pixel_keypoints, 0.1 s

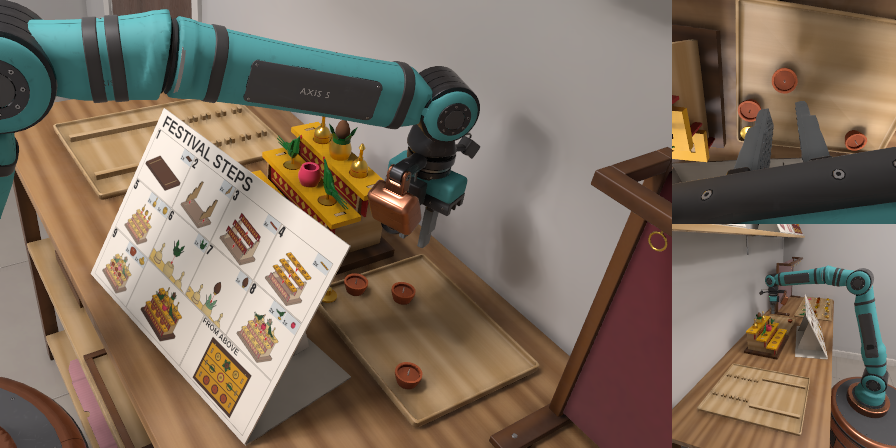R 123 15 1095, -10 80 59, 79 42 -45, 24. Base. Camera 1543, 10 -80 -59

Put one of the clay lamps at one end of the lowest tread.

R587449520563533519585551519 B500500500
